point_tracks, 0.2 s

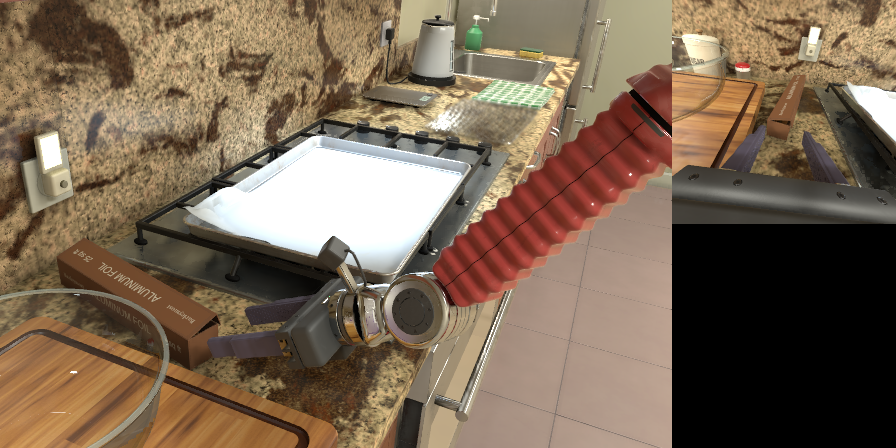R -125 136 785, -81 18 56, 47 -38 80, 68. Camera 530, 5 -90 -44
0: (311.6, 320.6, 0.718)
1: (216.0, 348.1, 0.750)
2: (257.0, 312.5, 0.820)

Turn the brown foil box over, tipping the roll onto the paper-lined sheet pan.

0: (301.6, 336.7, 0.732)
1: (208.3, 363.8, 0.762)
2: (246.7, 328.1, 0.831)
